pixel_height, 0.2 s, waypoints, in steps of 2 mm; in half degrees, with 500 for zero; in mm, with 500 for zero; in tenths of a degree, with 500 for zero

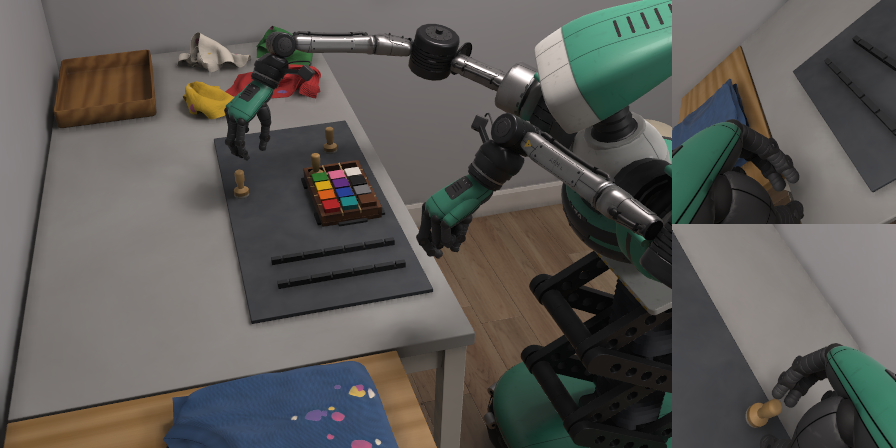R -206 806 1467, -1 100 0, -73 -1 -68, 33, tips 15 22 125, 24 71 125, 6 71 126, -10 40 66, -21 39 59. L 149 779 1065, 2 100 0, 97 -2 23, 15, tips 15 -32 125, 24 -62 126, 6 -62 125, -10 -40 66, -21 -39 59. Base. Camera 1721, -2 56 83, 100 4 0

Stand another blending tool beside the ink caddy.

R239154453500501500501t500500500i500500500m500500500r500500500l500500500 L445245471500500500501t500500500i500500500m500500500r499500500l500500500 B500500500
